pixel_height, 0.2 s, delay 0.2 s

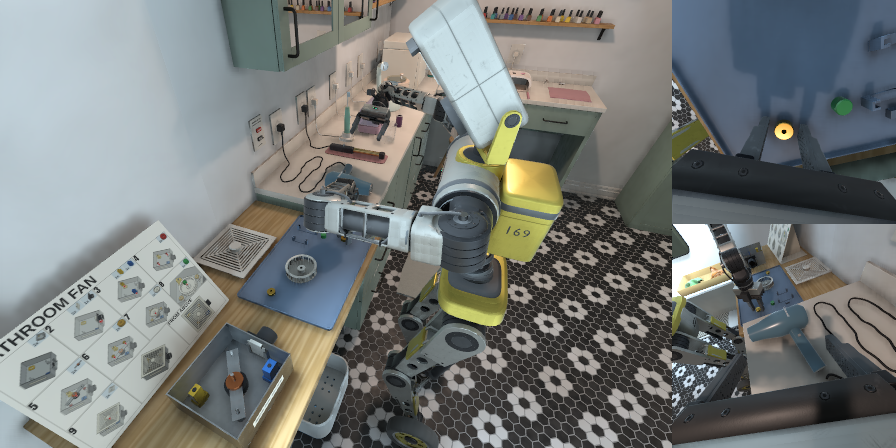R 117 532 1193, -44 57 -69, -85 0 53, 110. L 26 753 819, 1 100 0, -61 1 79, 40. Base. Camera 773, 0 64 76, 100 0 0

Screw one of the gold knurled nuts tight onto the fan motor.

R365133241 L343235027500500500460 B500500500
